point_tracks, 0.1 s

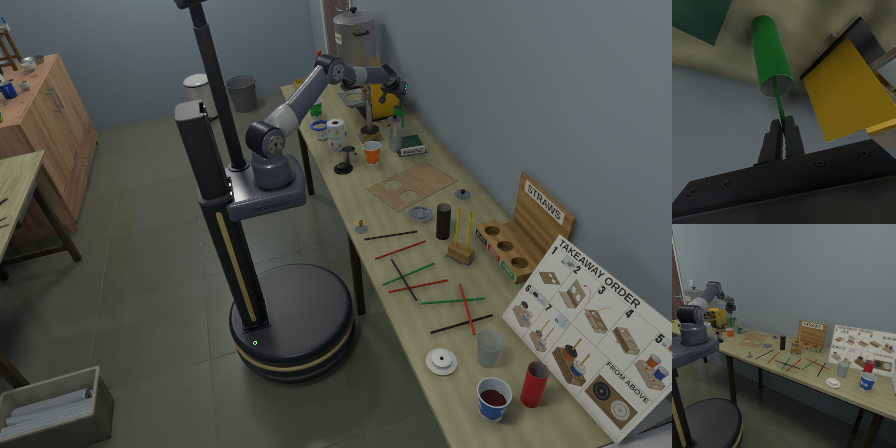R 296 -597 2210, 37 13 92, -89 -22 39, 7. Base. Camera 1938, -11 -77 -63
0: (391.8, 84.1, 2.100)
1: (401.4, 94.8, 2.204)
2: (395.9, 94.2, 2.215)
base: (0.000, 0.000, 0.000)

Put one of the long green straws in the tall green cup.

0: (391.8, 84.1, 2.100)
1: (401.6, 94.9, 2.204)
2: (395.8, 94.2, 2.215)
